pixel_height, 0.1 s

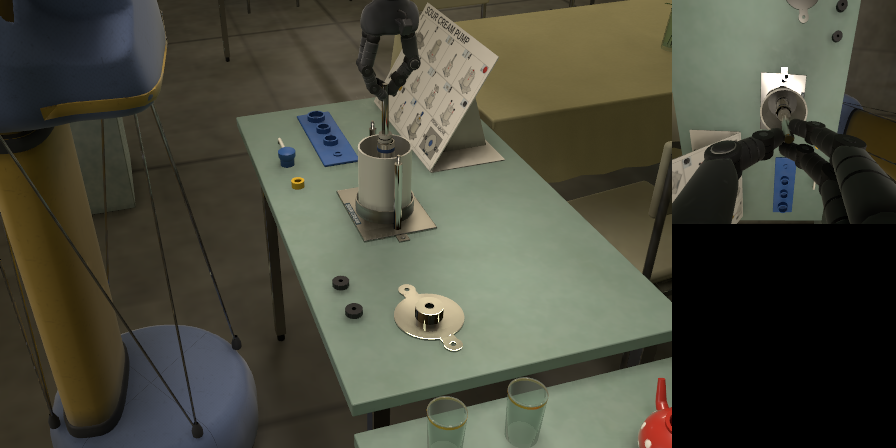R 83 589 1385, -4 100 -1, -96 -4 -27, 0, tips 0 -11 177, 15 15 179, -15 4 176. Base. Camera 876, -2 55 84, 100 3 0

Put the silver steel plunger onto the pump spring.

R386088282500500500500t500507497i500488496m500500500 B500500500
